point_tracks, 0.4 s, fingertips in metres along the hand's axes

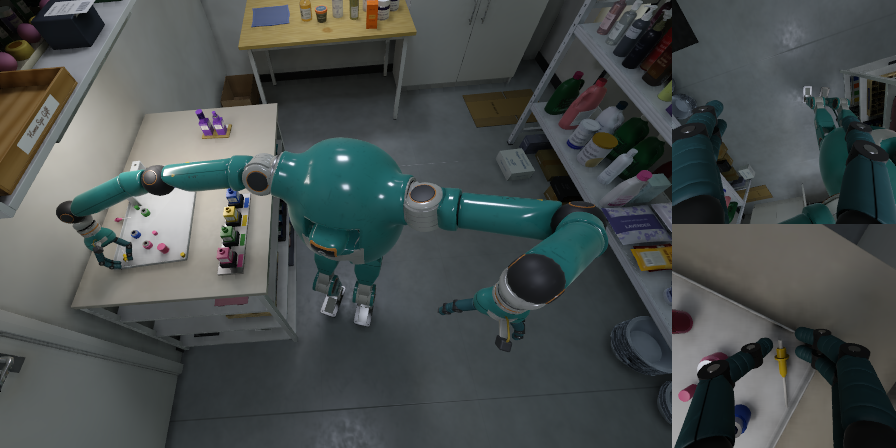R -767 131 1130, 25 72 65, -81 52 -27, 24, tips 0 -21 145, 12 20 146, -12 20 147. L 302 201 658, 5 52 85, -96 -22 19, 126, tips 0 75 145, 12 -74 147, -12 -74 147. Base. Camera 1874, -5 -52 -85
0: (97.5, 236.4, 1.052)
1: (128.2, 256.0, 1.136)
2: (116.0, 262.8, 1.124)
3 thumb: (0.000, -0.021, 0.145)
4 index: (0.012, 0.020, 0.146)
5 middle: (-0.012, 0.020, 0.147)
10: (502.3, 301.4, 0.555)
11: (443.4, 309.3, 0.672)
12: (516.2, 328.8, 0.644)
13 thumb: (0.000, 0.075, 0.145)
14 index: (0.012, -0.074, 0.147)
15 middle: (-0.012, -0.074, 0.147)
base: (0.000, 0.000, 0.000)

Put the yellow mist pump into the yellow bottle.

0: (100.1, 239.3, 1.038)
1: (128.5, 252.7, 1.144)
2: (116.3, 259.5, 1.131)
4 index: (0.012, 0.020, 0.147)
5 middle: (-0.012, 0.019, 0.146)
10: (502.3, 301.2, 0.555)
11: (443.4, 309.2, 0.671)
12: (516.2, 328.7, 0.644)
